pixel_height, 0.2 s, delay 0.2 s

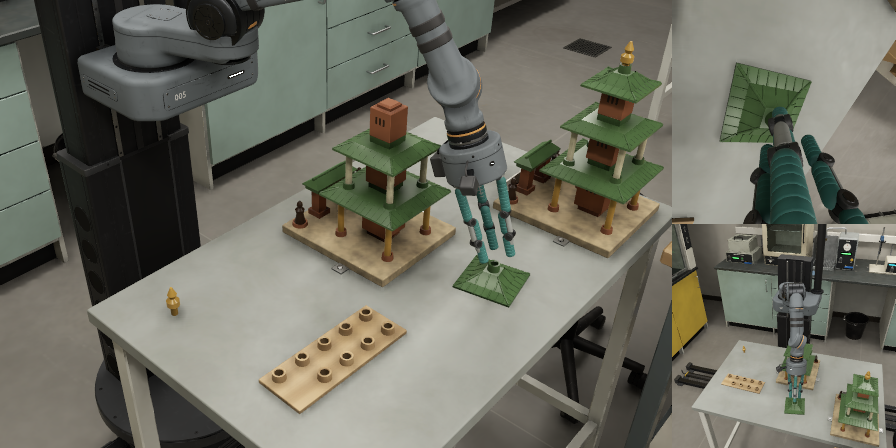R 275 784 1073, 29 94 -19, 85 -17 50, 37. Camera 856, 0 57 82, 100 0 0

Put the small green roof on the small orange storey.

R498258051501500500500
